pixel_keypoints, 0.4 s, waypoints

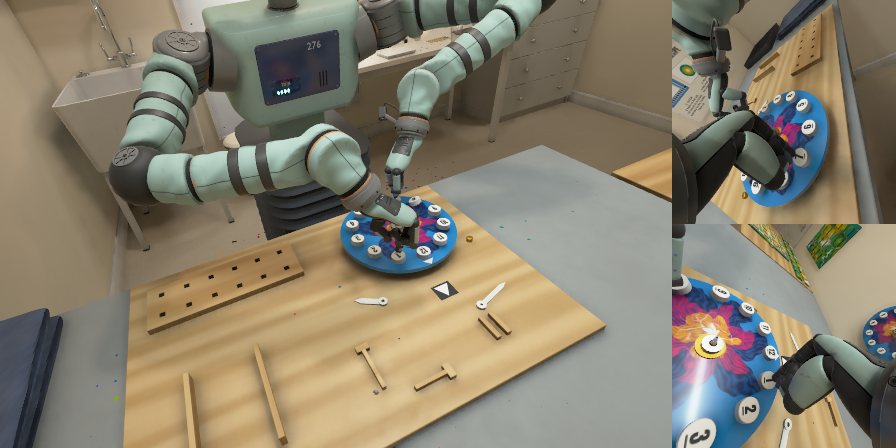R 104 41 596, 11 78 62, 95 9 -28, 0, tips 18 37 68, 15 40 105, 5 36 63. L 125 -65 728, 11 78 62, 43 -60 67, 0, tips 18 -37 68, 14 -41 105, 5 -37 63. Base. Camera 480, -10 -78 -62

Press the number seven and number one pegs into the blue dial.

R561460523t500501501i500500500m500500500 L559384518561459516558466516t501499501i500501500m500500500 B500500500
